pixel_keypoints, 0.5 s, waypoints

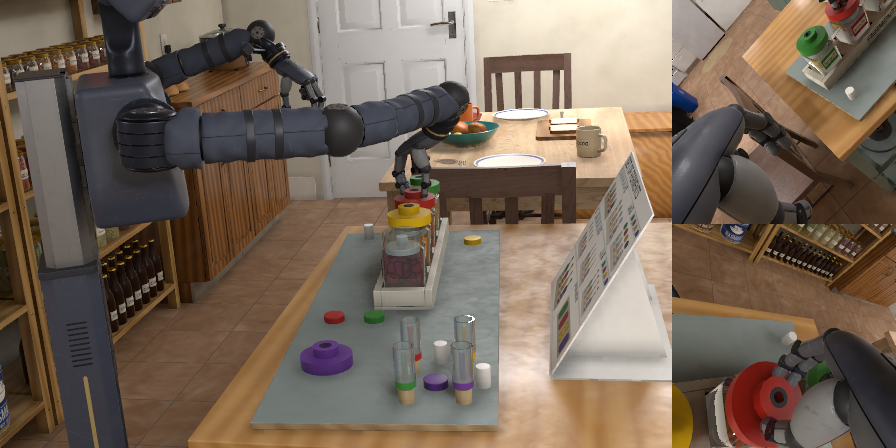R 166 -74 2019, 8 96 27, -65 -15 74, 37, tips 14 20 125, 24 72 126, 6 71 125, -9 40 65, -21 39 59. L -84 -274 2363, 9 96 28, -89 -5 45, 56, tips 16 -11 124, 23 -82 126, 6 -82 125, -10 -40 66, -21 -39 59. Base. Camera 669, -8 -96 -28

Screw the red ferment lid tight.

R574364499577451501577444499t504535488i498480494m500483494r500500494l500500495 L460262500454334499478334500t501500500i500500500m500500500r500500500l500500500 B500500500
